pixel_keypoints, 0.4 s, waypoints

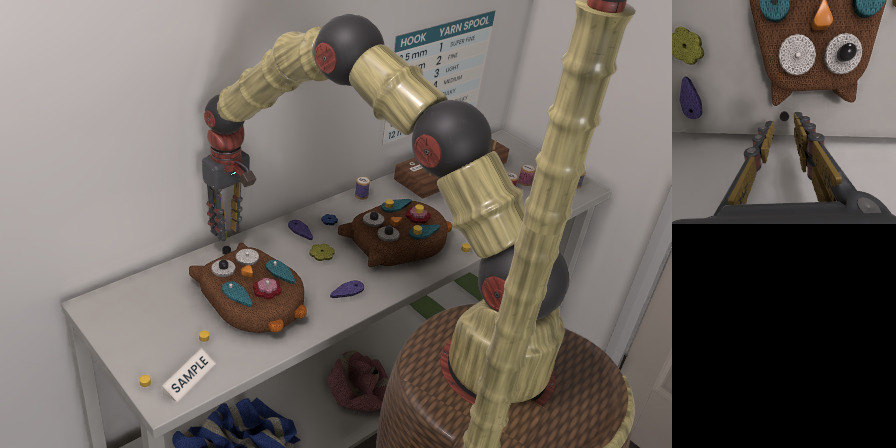R -242 3 1678, -7 81 58, -73 36 -59, 32. Base. Camera 1085, 7 -80 -59

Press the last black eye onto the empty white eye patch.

R390467520 B500500500
